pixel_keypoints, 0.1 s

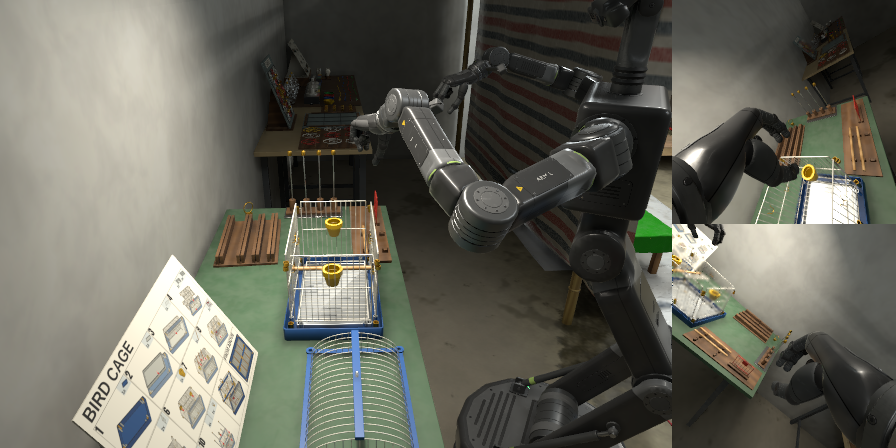R 359 -380 1598, -31 88 37, -93 -21 -30, 22, tips 15 28 125, 23 65 126, 6 66 125, -10 40 66, -21 39 59. L 82 -175 1198, -14 71 69, 45 66 -59, 43, tips 15 -17 124, 24 -75 125, 6 -76 126, -10 -40 66, -21 -39 60. Base. Camera 752, -2 -90 -44

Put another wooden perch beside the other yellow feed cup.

R622272501t500499500i501500500m500500500r500500500l499500499 L547325547541394549530380535t500489500i500512500m500512500r500500500l500500500 B500500500
